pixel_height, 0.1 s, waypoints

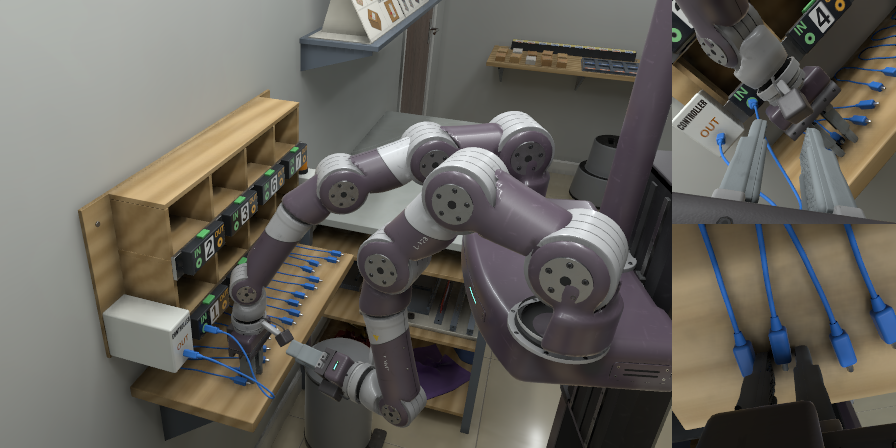R -147 890 959, 1 100 0, 36 0 93, 20. L -45 757 869, -80 8 60, 40 81 42, 30. Base. Camera 902, 2 48 88, 100 -3 0

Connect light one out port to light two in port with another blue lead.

R251372011500500500480 L298352145 B501501500
